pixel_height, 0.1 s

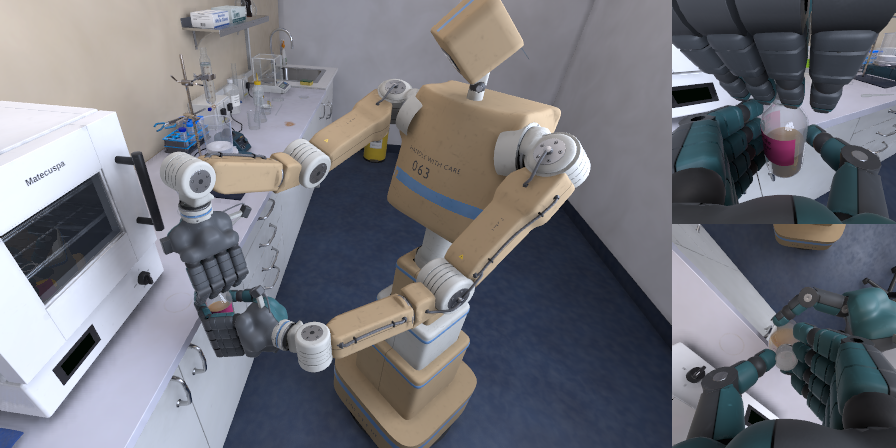R -255 568 563, 0 100 -1, 68 -1 -73, 21, tips 0 -24 179, 43 23 183, 14 23 183, -14 23 183, -43 23 183. L -244 651 554, -85 18 49, 50 0 87, 55, tips 0 42 180, 43 -39 183, 14 -39 183, -14 -39 183, -43 -39 183. Camera 726, 2 58 82, 100 -4 0

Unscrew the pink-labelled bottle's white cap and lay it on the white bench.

R211280159502445500485t500525489i500488496m500487496r500487496l500488496 L221308075499500500485t500471492i500512498m500514497r500513497l500513497
